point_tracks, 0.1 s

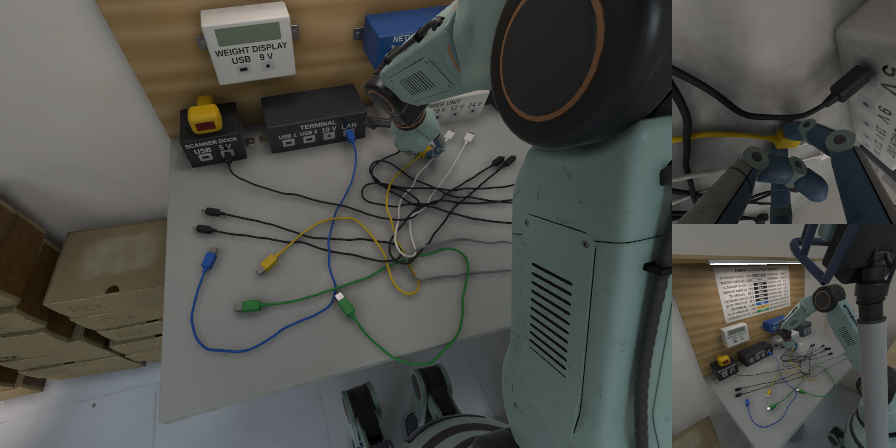R 194 -161 721, 40 22 89, 68 -72 -13, 21, tips 0 28 102, 12 1 145, -14 3 145. Base. Head -15 56. Camera 1371, 0 -56 -83
0: (411.7, 123.7, 0.614)
1: (415.7, 157.3, 0.723)
2: (428.8, 143.5, 0.718)
3: (0.000, 0.028, 0.102)
4: (0.012, 0.001, 0.145)
5: (-0.014, 0.003, 0.145)
base: (0.000, 0.000, 0.000)
head: (-0.259, 0.976)

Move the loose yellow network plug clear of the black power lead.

0: (411.8, 123.6, 0.614)
1: (414.3, 158.8, 0.724)
2: (430.4, 141.8, 0.718)
4: (0.022, 0.007, 0.143)
5: (-0.024, 0.009, 0.143)
